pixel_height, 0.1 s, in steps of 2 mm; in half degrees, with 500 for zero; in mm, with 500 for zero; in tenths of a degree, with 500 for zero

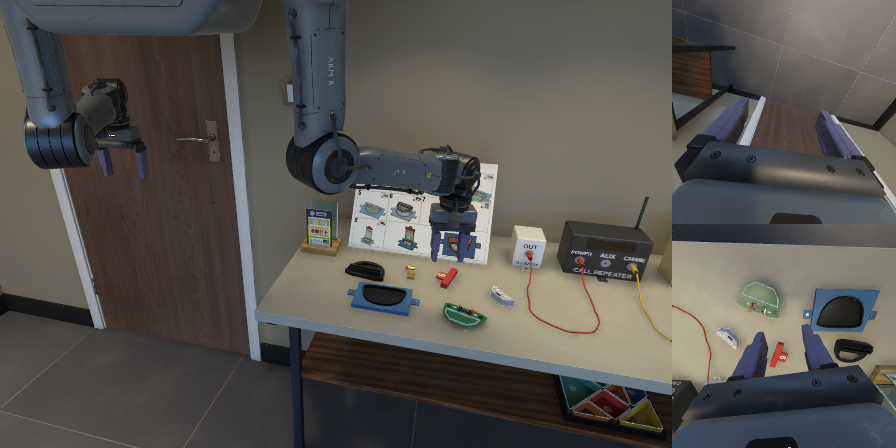R 265 498 885, 0 100 1, -100 0 5, 49. L -567 384 1126, 0 100 0, -99 0 16, 94. Base. Camera 1416, 0 43 90, 100 -1 0

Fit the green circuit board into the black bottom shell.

R462247471499535499500 L125171516 B500500500
